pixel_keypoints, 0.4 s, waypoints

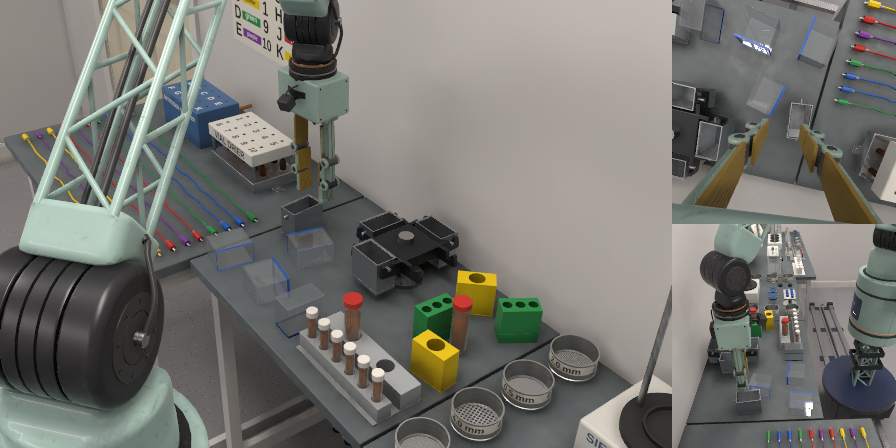R -42 -81 1574, 0 85 53, -65 -40 64, 57. Camera 913, 1 -84 -54

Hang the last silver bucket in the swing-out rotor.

R464369517478459516452436517
